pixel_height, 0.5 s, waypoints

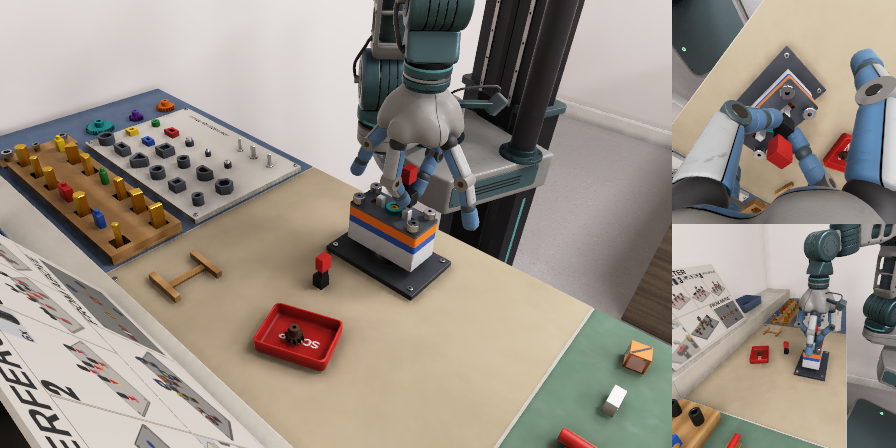R 118 398 616, 0 100 0, -67 0 -74, 12, tips 0 -15 156, 98 0 155, 0 16 157, -98 0 156. Base. Camera 537, 2 60 80, 100 -3 0

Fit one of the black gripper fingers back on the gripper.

R409196130500501500488t500512494i500500500m500480489r500500500 B500500500
